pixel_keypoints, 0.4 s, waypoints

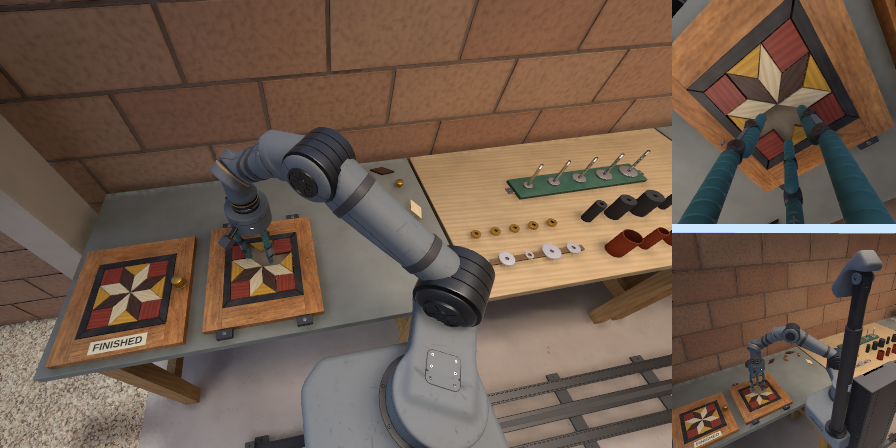R -207 76 842, -1 62 79, -95 23 -19, 56. Base. Head -10 52. Camera 769, 0 -62 -79

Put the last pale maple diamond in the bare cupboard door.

R479471551493507544468516546 E499500
